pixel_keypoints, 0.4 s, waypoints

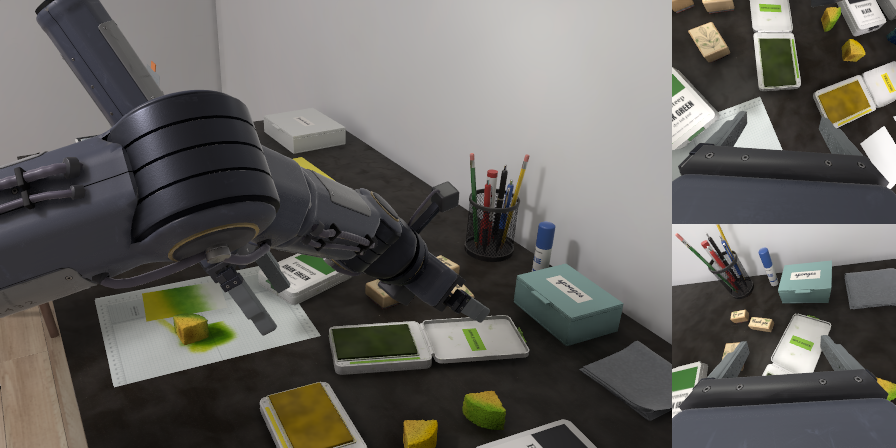R 145 82 914, 54 34 77, 60 50 -63, 104. L -82 100 910, 53 81 27, -8 36 -93, 105. Camera 581, 0 -89 -45

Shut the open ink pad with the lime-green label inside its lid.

R566539537595565521641648501 L399551492462685508463602502
